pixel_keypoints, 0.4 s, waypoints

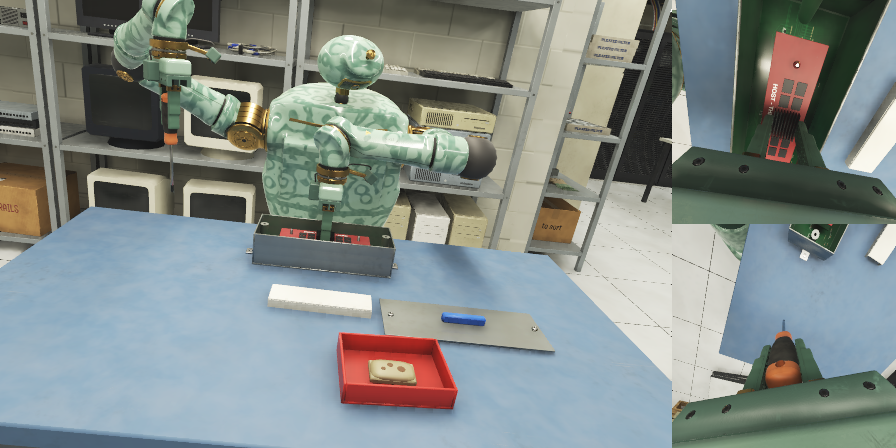R -333 -207 936, -11 93 36, 59 35 -73, 31. L -23 19 1029, -12 92 37, 0 37 -93, 31. Base. Camera 463, 12 -92 -36

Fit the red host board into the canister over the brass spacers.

R334251500333344488336347512 L495435500488518504489507498 B500500500
